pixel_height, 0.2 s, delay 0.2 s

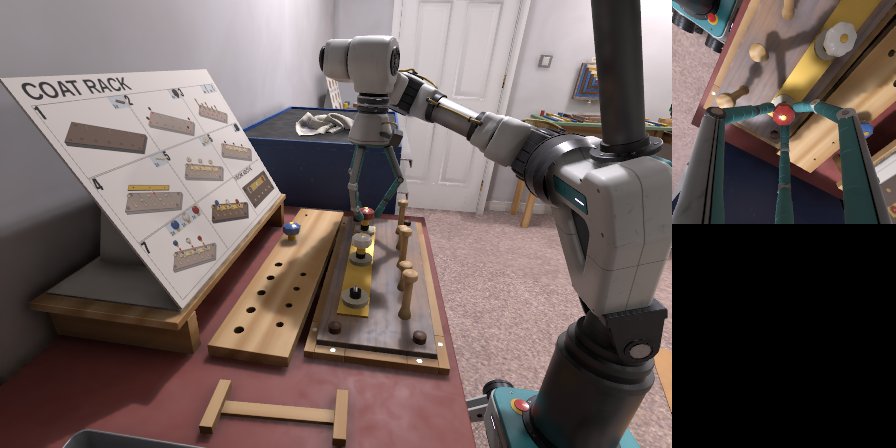R 71 291 687, 0 100 0, -100 0 5, 31, tips 0 -23 199, 19 10 199, -17 11 200. Base. Camera 362, 1 42 91, 100 -3 0

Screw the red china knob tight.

R365211072500613500484t500512497i482491494m515489494
